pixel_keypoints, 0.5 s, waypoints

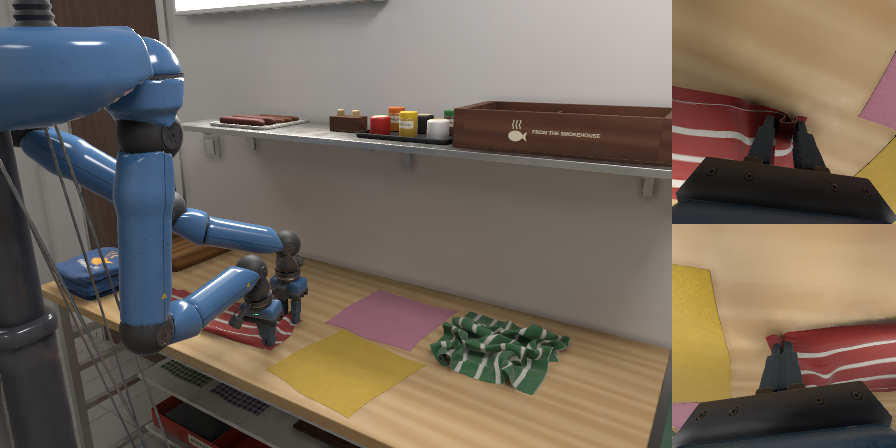R -172 298 1406, 13 84 52, -92 -9 38, 3. L -129 261 1531, 1 93 37, 89 16 -43, 28. Base. Camera 724, -2 -95 -30

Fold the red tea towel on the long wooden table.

R424618501436673502430671499 L450581502455640506446636500 B500500500
